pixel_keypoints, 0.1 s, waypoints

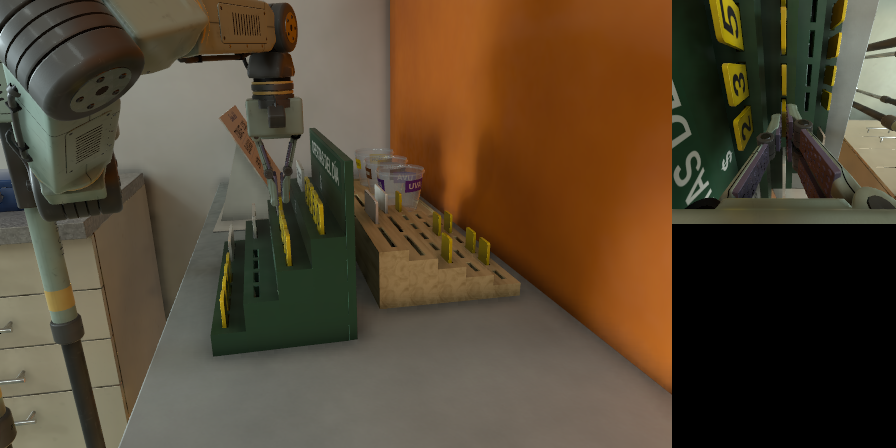R -91 -51 796, 3 95 30, -99 8 -14, 4. Base. Camera 359, -4 -95 -30

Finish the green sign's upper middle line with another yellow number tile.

R438344502449456501438456502 B499501500
